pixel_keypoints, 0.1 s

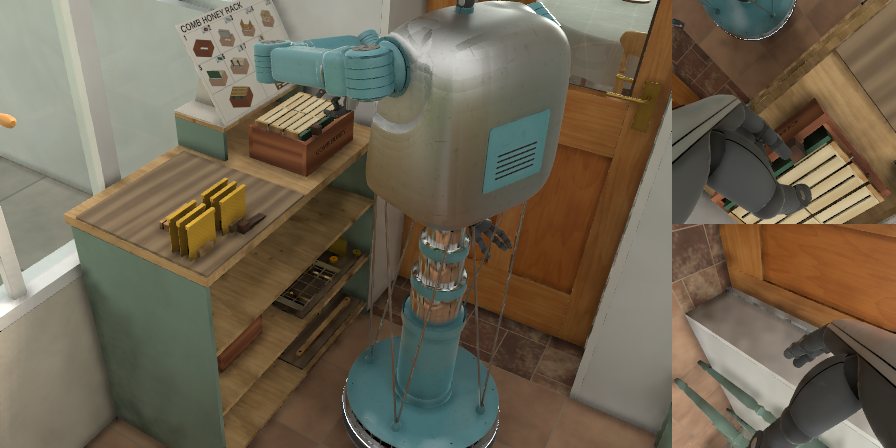R 471 78 1993, 52 82 -23, 62 -19 76, 96, tips 15 -12 123, 21 106 124, 4 106 125. L -32 -327 1842, -79 8 61, -39 -83 -40, 19, tips 15 -23 124, 16 -71 125, 6 -43 74. Base. Camera 1822, 3 -81 -58

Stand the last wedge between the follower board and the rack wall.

R635488500 L516306488477318489484332488t500491499i500508499m500500498 B500500500
